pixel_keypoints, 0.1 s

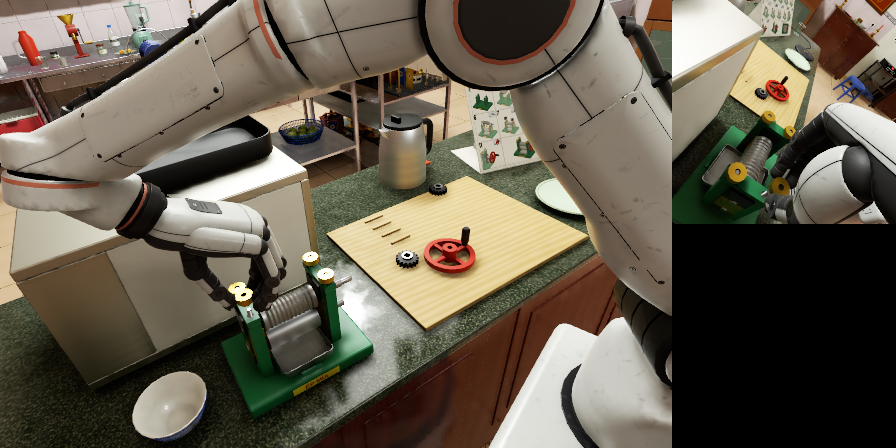R -139 100 606, 11 82 56, 86 -36 35, 19, tips 21 44 177, 30 85 178, 6 83 178, -18 78 173, -39 81 155. Base. Camera 626, -9 -82 -56

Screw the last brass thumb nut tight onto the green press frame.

R387507512399608514413599506t501509498i499494498m500498499l500501500 B500500500
